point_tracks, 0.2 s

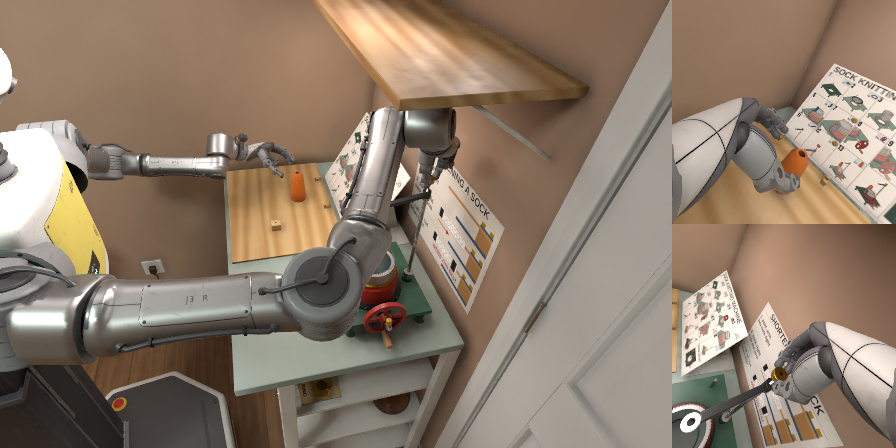R 209 -104 882, 4 67 74, 51 -65 56, 18, tips 16 33 134, 27 68 136, 7 67 135, -11 46 60. L -174 -198 1375, 76 61 22, -29 62 -73, 68, tips 12 -9 133, 26 -93 135, 7 -93 135, -11 -43 71. Base. Camera 898, 4 -75 -66
0: (437.1, 130.6, 0.794)
1: (425.8, 181.3, 0.872)
2: (432.2, 171.4, 0.893)
3: (0.016, 0.033, 0.134)
4: (0.027, 0.068, 0.136)
5: (0.007, 0.067, 0.135)
6: (-0.011, 0.046, 0.060)
10: (256.7, 143.1, 1.348)
11: (279.7, 172.5, 1.343)
12: (289.4, 159.3, 1.407)
13: (0.012, -0.009, 0.133)
14: (0.026, -0.093, 0.135)
15: (0.007, -0.093, 0.135)
16: (-0.011, -0.043, 0.071)
base: (0.000, 0.000, 0.000)

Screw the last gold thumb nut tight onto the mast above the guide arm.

0: (437.8, 130.8, 0.794)
1: (428.1, 179.5, 0.876)
2: (432.0, 173.5, 0.888)
3: (0.016, 0.049, 0.130)
4: (0.024, 0.058, 0.132)
5: (0.007, 0.062, 0.133)
10: (256.6, 143.0, 1.348)
11: (279.6, 172.5, 1.343)
12: (289.2, 159.2, 1.407)
13: (0.011, -0.009, 0.133)
16: (-0.011, -0.044, 0.071)
